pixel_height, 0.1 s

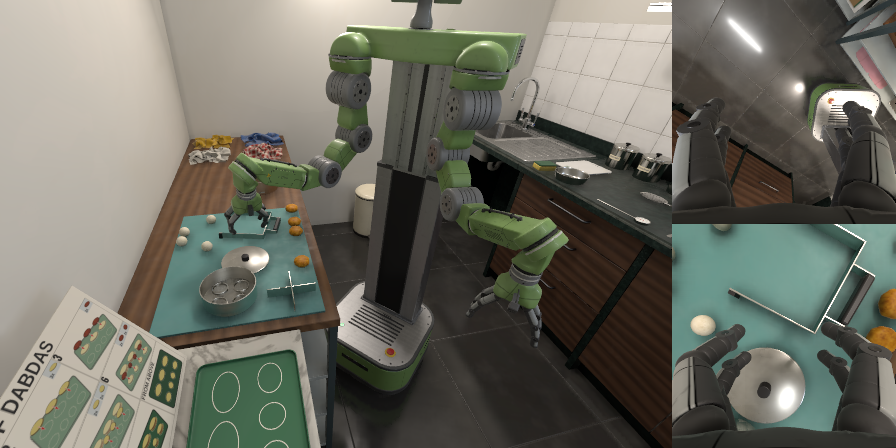R -287 614 942, -16 94 30, 89 0 46, 85, tips 18 -51 147, 18 50 147, -18 49 147, -18 -50 147. L 431 625 543, 0 100 0, -82 0 57, 126, tips 18 74 147, 18 -74 147, -18 -74 147, -18 74 147. Base. Camera 708, 2 54 84, 100 -3 0

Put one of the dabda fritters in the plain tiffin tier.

R251231087502506501500t500501500i500501500m500501500r500499500 L501321083 B500500500
